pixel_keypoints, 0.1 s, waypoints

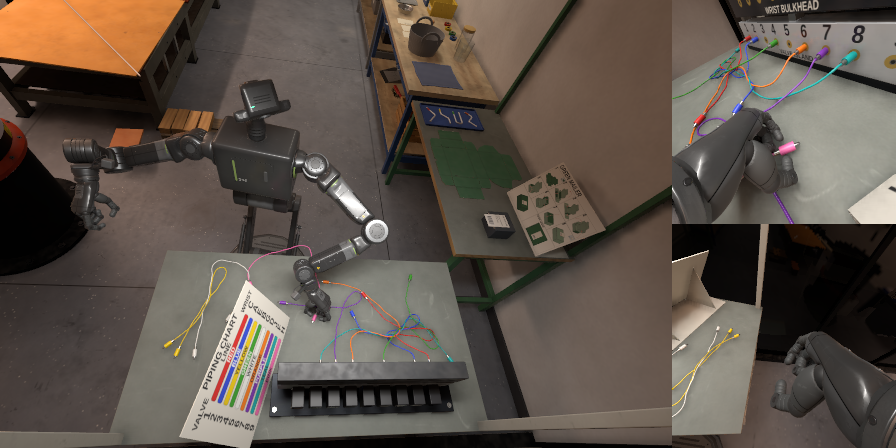R -711 -6 968, 20 64 74, -29 76 -58, 14, tips 18 26 106, 17 68 108, 6 44 74, -10 40 66, -22 40 59. L -82 372 1215, -27 79 55, -92 -38 9, 15, tips 18 -26 107, 17 -67 108, 7 -44 74, -10 -40 66, -21 -39 59. Base. Camera 2057, 15 -56 -81

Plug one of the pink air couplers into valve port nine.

R244456500278492497272500503t500500501i500500500m500500500r500500500l500500499 L486609500475637500480640501t500495500i500506500m500500499l500500500 B500499500
